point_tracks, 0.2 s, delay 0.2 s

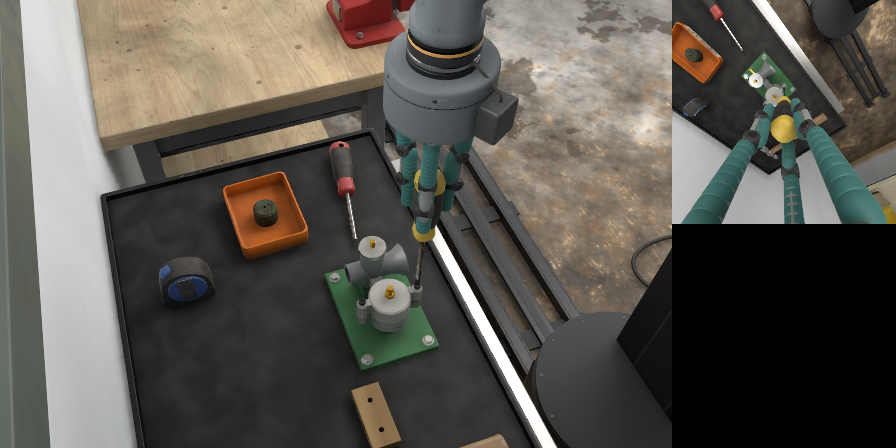R 98 -21 741, 3 62 78, 94 -27 18, 31. Base. Camera 1775, -2 -62 -78
0: (434.3, 122.2, 0.647)
1: (403.4, 210.2, 0.736)
2: (446.6, 197.6, 0.745)
base: (0.000, 0.000, 0.000)

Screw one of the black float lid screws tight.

0: (435.6, 124.4, 0.650)
1: (416.8, 203.1, 0.746)
2: (434.4, 208.7, 0.741)
